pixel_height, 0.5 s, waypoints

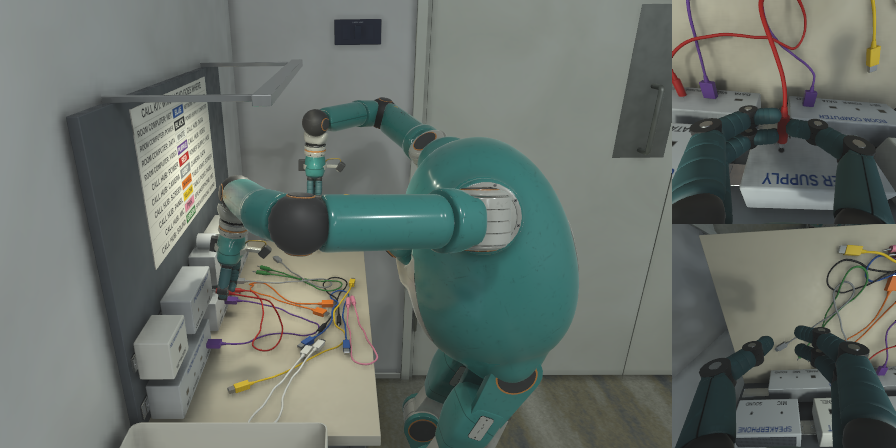R -66 500 1371, -4 100 0, -1 0 -100, 23, tips 0 -20 146, 12 19 146, -12 19 147. L -245 554 961, -20 98 -1, 3 0 -100, 4, tips 0 10 128, 12 -11 130, -12 -12 129. Base. Camera 682, 0 38 93, 100 1 0

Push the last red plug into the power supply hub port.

R314204183500500500499t500500500i500500500m500500500 L225294129500500503496t500482486i500518489m500513492 B500500500
